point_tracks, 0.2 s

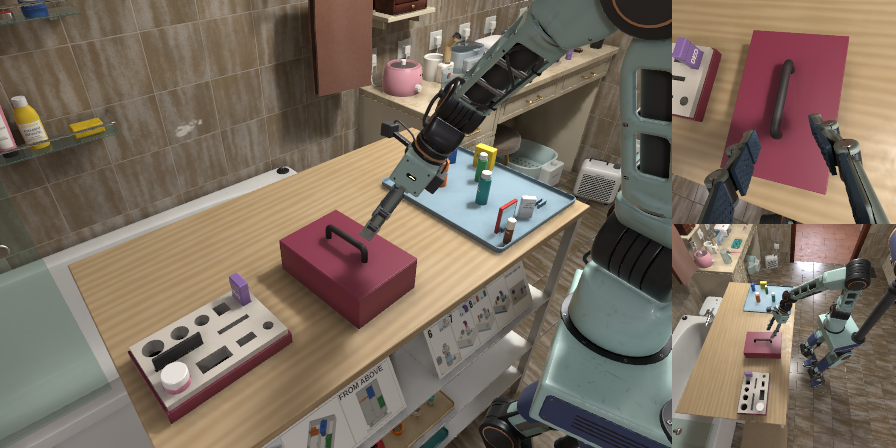R 79 -7 896, -43 63 64, 39 -52 76, 60. Base. Camera 706, -3 -80 -60
0: (407.7, 176.8, 0.819)
1: (368.4, 230.3, 0.866)
2: (381.4, 209.5, 0.926)
base: (0.000, 0.000, 0.000)

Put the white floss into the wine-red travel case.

0: (428.5, 170.3, 0.833)
1: (388.0, 220.4, 0.889)
2: (405.4, 202.2, 0.945)
